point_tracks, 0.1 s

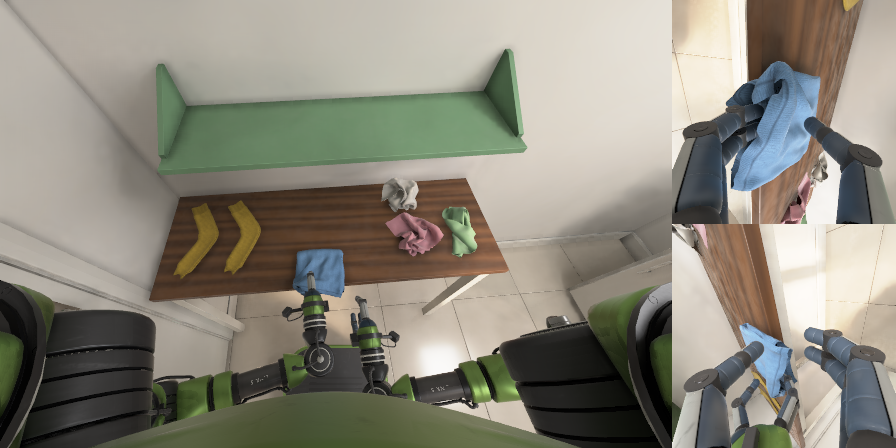R 66 256 755, -15 -34 93, -3 94 34, 44, tips 0 -31 145, 12 30 146, -12 30 147. L -78 189 793, -14 -34 93, -5 -94 -35, 44, tips 0 31 146, 12 -30 146, -12 -30 146. Base. Camera 1611, 0 -52 -85
0: (367.7, 338.4, 0.643)
1: (357.4, 299.0, 0.744)
2: (356.2, 316.4, 0.766)
3: (0.000, -0.031, 0.145)
4: (0.012, 0.030, 0.146)
5: (-0.012, 0.030, 0.147)
10: (312.5, 307.5, 0.681)
11: (309.7, 273.9, 0.782)
12: (311.3, 291.1, 0.804)
13: (0.000, 0.031, 0.146)
14: (0.012, -0.030, 0.146)
15: (-0.012, -0.030, 0.146)
base: (0.000, 0.000, 0.000)

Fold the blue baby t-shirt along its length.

3: (0.000, -0.031, 0.146)
4: (0.012, 0.031, 0.147)
5: (-0.012, 0.029, 0.147)
10: (310.4, 305.1, 0.673)
11: (307.9, 271.5, 0.774)
12: (309.6, 289.0, 0.796)
